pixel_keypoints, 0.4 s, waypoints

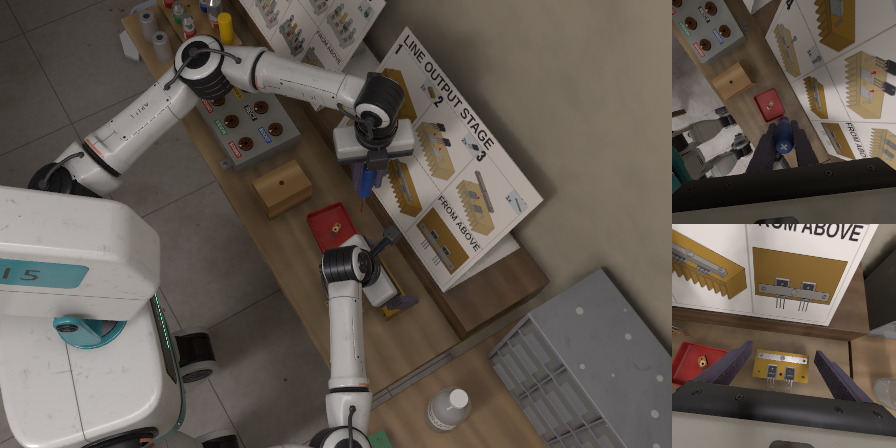R 116 103 1431, 40 13 91, 50 80 -34, 115. L 56 -79 1323, -4 41 91, 99 -14 10, 27. Base. Camera 1415, 4 -41 -91

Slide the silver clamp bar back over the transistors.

R535577516538542515573624515 L535386500535433499524435501 B500500500
